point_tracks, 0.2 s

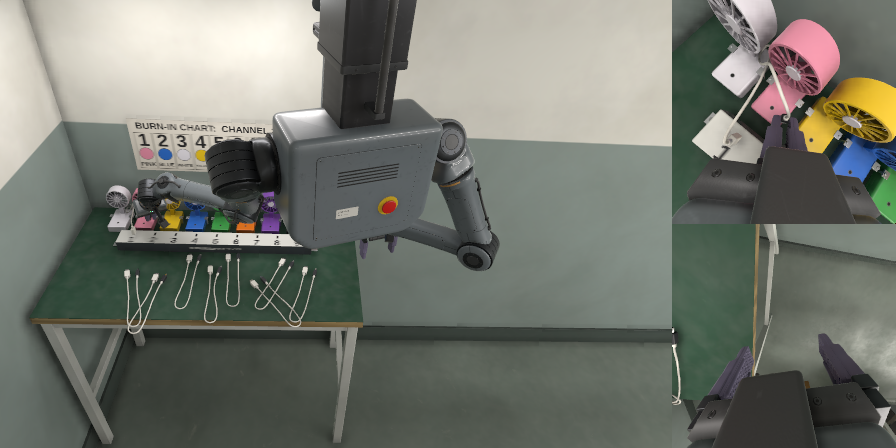R 138 90 1579, -7 77 63, 93 -18 32, 94. L -649 -29 1641, -34 34 88, 84 -29 45, 11. Base. Camera 1133, 7 -77 -63
0: (380.7, 222.1, 1.503)
1: (360.6, 253.1, 1.561)
2: (391.3, 246.4, 1.597)
10: (149.0, 201.8, 1.536)
11: (153.6, 213.5, 1.648)
12: (144.5, 216.0, 1.634)
base: (0.000, 0.000, 0.000)

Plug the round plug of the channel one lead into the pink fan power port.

0: (380.6, 222.1, 1.503)
1: (360.5, 253.1, 1.561)
2: (391.2, 246.4, 1.597)
10: (144.6, 203.9, 1.545)
11: (147.8, 215.8, 1.654)
12: (141.9, 217.4, 1.645)
